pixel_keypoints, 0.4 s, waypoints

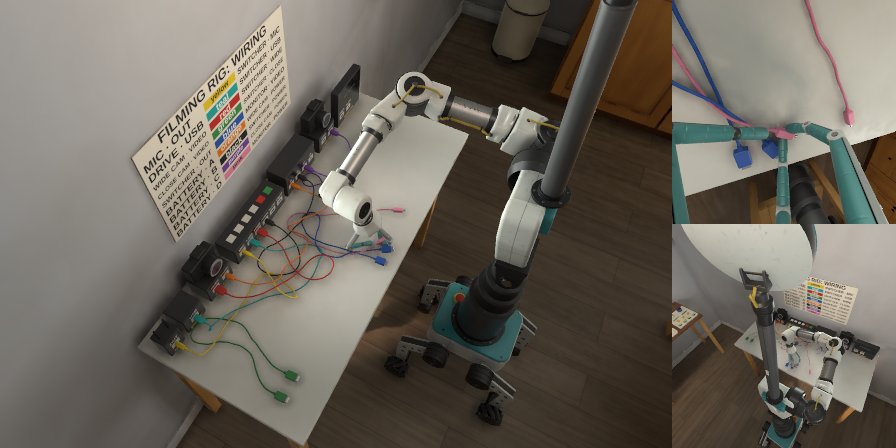R 139 50 1568, 32 34 88, 82 -57 -8, 21, tips 0 -29 167, 10 3 201, -10 4 201. Base. Camera 1367, 0 -53 -85

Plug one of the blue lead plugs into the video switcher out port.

R534500488537527488551515487t500500500i476497491m524497491 B500500500
